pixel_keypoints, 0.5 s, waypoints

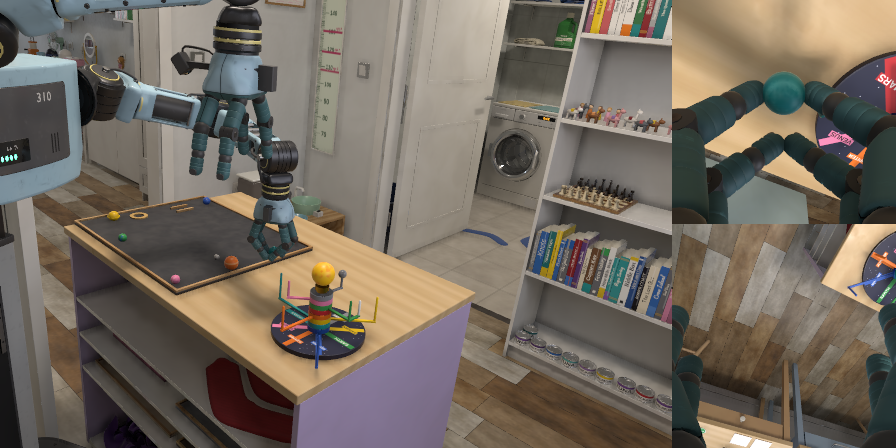R -136 -90 725, -9 93 35, 30 -31 90, 112, tips 19 -66 131, 19 66 131, -19 66 131, -19 -66 131. L -144 65 1206, -10 93 35, 96 18 -20, 20, tips 18 18 131, 19 -18 131, -19 -7 127, -19 7 127. Base. Camera 1400, 9 -93 -35

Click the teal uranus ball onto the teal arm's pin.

R400260500372414500418385500 L442473460444554460434549462t500491497i500515495m500501499r500499499 B501500500
